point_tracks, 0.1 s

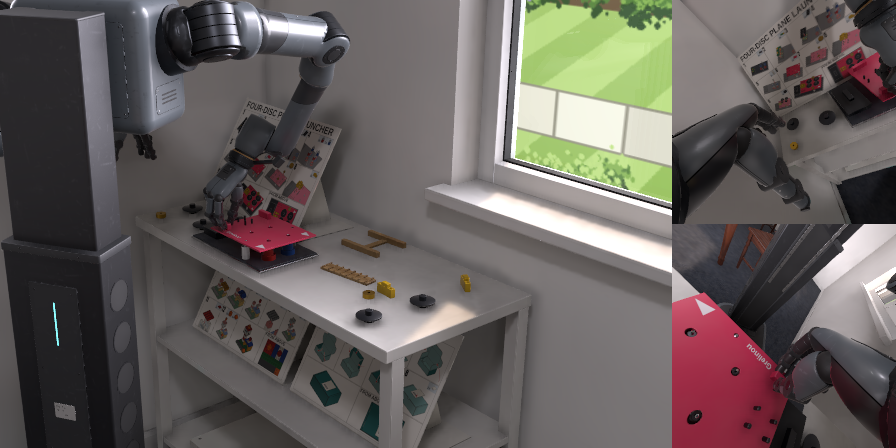R -259 -5 2278, -4 87 48, -72 31 -62, 6, tips 17 35 124, 24 58 125, 6 56 124, -14 43 56. L -496 -158 2341, 0 94 34, -63 26 -73, 96, tips 17 13 122, 29 -106 123, 6 -107 125, -18 -107 121. Base. Camera 849, 0 -94 -34
0: (224.0, 175.1, 2.220)
1: (229.0, 219.3, 2.286)
2: (220.4, 222.6, 2.270)
3: (0.017, 0.035, 0.124)
4: (0.024, 0.058, 0.125)
5: (0.006, 0.056, 0.124)
6: (-0.014, 0.043, 0.056)
10: (126.6, 109.2, 2.301)
11: (110.7, 162.9, 2.299)
12: (148.5, 152.9, 2.384)
13: (0.017, 0.013, 0.122)
14: (0.029, -0.106, 0.123)
15: (0.006, -0.107, 0.125)
16: (-0.018, -0.107, 0.121)
base: (0.000, 0.000, 0.000)

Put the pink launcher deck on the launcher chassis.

0: (223.8, 176.7, 2.221)
1: (228.2, 221.0, 2.285)
2: (221.5, 223.7, 2.273)
3: (0.021, 0.069, 0.108)
4: (0.023, 0.041, 0.117)
5: (0.006, 0.041, 0.117)
6: (-0.013, 0.043, 0.056)
10: (126.5, 109.2, 2.301)
11: (110.7, 162.9, 2.299)
12: (148.5, 152.9, 2.384)
